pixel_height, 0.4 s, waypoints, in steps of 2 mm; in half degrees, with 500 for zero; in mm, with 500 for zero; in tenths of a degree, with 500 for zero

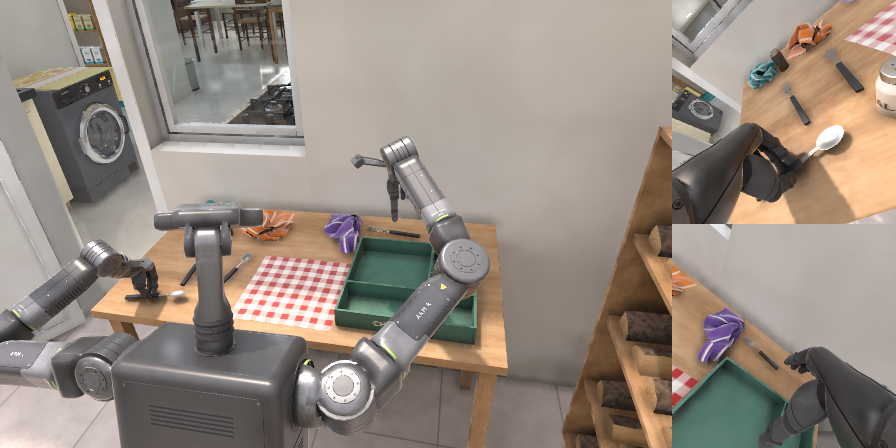R 124 633 1080, 0 100 0, 21 0 98, 96, tips 15 -12 123, 21 106 124, 4 106 125, -13 107 122, -28 104 102. L -573 820 996, 0 100 0, -13 0 -99, 9, tips 16 -33 124, 21 -57 126, 4 -57 125, -13 -52 121, -28 -53 109. Base. Camera 1605, -3 53 85, 100 6 0

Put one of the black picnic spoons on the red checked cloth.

R396205486t500500500i500500500m500500500r500500500l500500500 L139254453500500500491t501486496i499511496m500503499r500501500l501500500
